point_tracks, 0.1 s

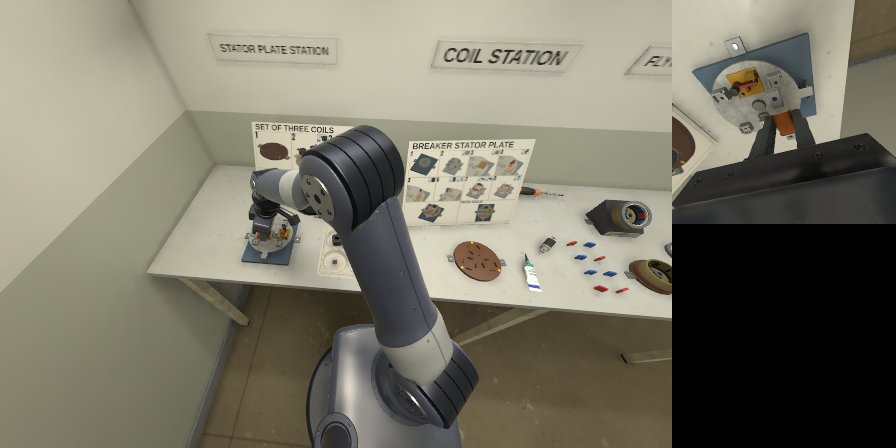R -227 29 714, -28 56 78, -7 80 -60, 26. Base. Head 6 53. Camera 1530, 0 -61 -80
0: (265.6, 209.2, 0.621)
1: (265.8, 226.4, 0.728)
2: (262.0, 238.3, 0.700)
base: (0.000, 0.000, 0.000)
head: (0.098, 0.918)

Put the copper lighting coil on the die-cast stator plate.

0: (266.4, 213.3, 0.636)
1: (265.3, 232.8, 0.735)
2: (263.6, 237.8, 0.723)
head: (0.097, 0.918)
